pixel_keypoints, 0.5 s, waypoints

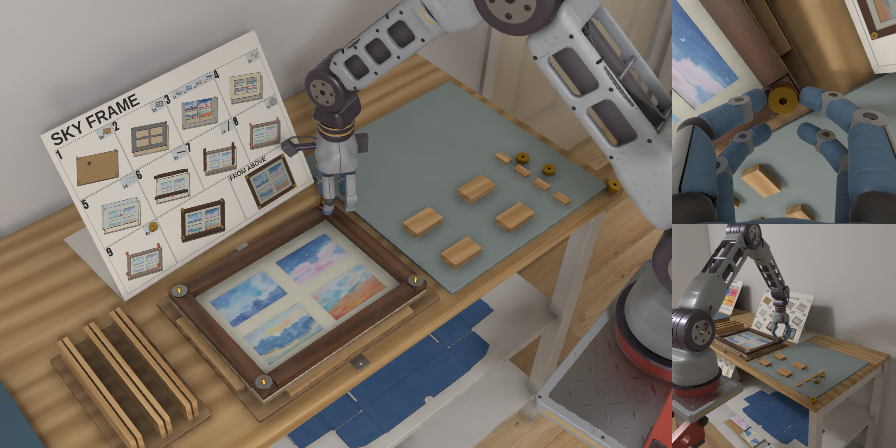R 0 -46 1525, 0 70 72, -15 -71 69, 28, tips 18 -22 147, 18 22 147, -18 20 146, -18 -20 146. Base. Camera 1919, 0 -70 -72

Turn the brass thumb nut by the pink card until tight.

R492373507506455514478447499t500500499i500501500m500501500r500499500 B500500500
